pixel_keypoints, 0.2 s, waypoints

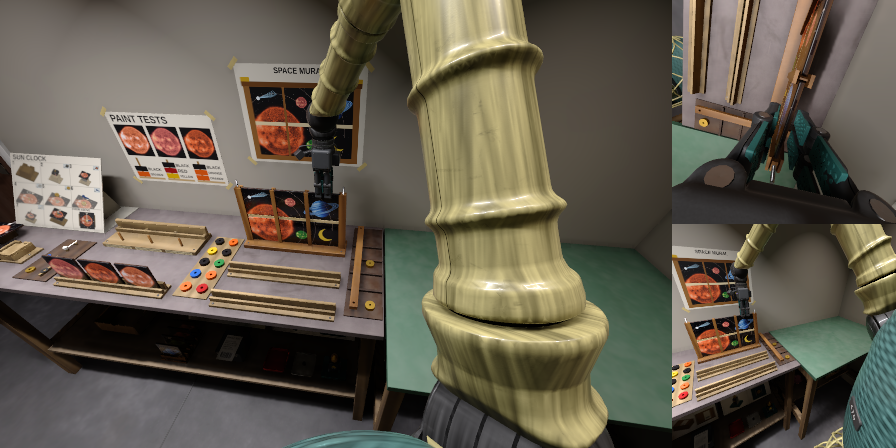R -38 -109 841, -1 80 60, 14 -59 79, 22. Base. Head -38 37. Camera 661, 0 -80 -60

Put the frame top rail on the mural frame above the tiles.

R484391451484452455486443456 B500500500
